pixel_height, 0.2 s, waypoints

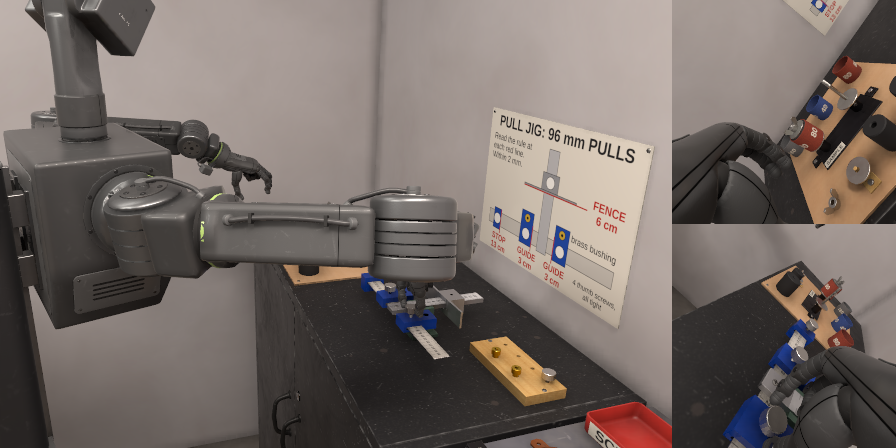R 146 476 938, 2 100 2, -30 -1 95, 14, tips 8 20 105, 20 57 106, 5 37 60, -8 35 54, -18 33 49. L -196 400 1389, 19 94 28, -94 26 -23, 53, tips 12 -6 104, 20 -72 105, 5 -72 106, -8 -34 56, -18 -33 50. Base. Camera 561, 1 33 95, 100 -2 0

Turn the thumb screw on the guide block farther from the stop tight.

R411305084500500500491t492507499i507494499m500500500r500500500l500500500 L253192161t500500500i500500500m500500500l500500500
